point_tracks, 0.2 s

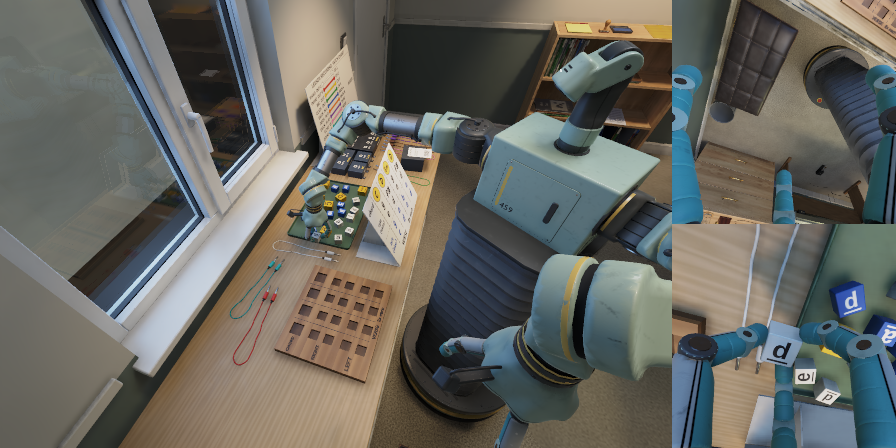R -78 44 1256, 1 67 74, 55 -62 56, 32, tips 0 -24 146, 21 12 146, -20 12 146. L 208 227 413, 6 68 73, -59 -57 58, 142, tips 0 82 147, 71 -41 147, -71 -41 147. Base. Camera 1820, -6 -68 -73
0: (313.6, 212.9, 1.167)
1: (311.4, 238.5, 1.241)
2: (319.1, 230.0, 1.270)
3: (0.000, -0.024, 0.146)
4: (0.021, 0.012, 0.146)
5: (-0.020, 0.012, 0.146)
10: (532.9, 365.6, 0.325)
11: (446.9, 348.9, 0.459)
12: (558.7, 461.5, 0.366)
13: (0.000, 0.082, 0.147)
14: (0.071, -0.041, 0.147)
15: (-0.071, -0.041, 0.147)
base: (0.000, 0.000, 0.000)

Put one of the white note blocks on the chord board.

0: (324.8, 226.0, 1.120)
1: (323.0, 250.4, 1.198)
2: (328.5, 243.9, 1.219)
3: (0.000, -0.019, 0.144)
4: (0.014, 0.008, 0.143)
5: (-0.014, 0.009, 0.144)
10: (533.0, 365.8, 0.326)
11: (447.0, 349.0, 0.460)
12: (558.6, 461.6, 0.366)
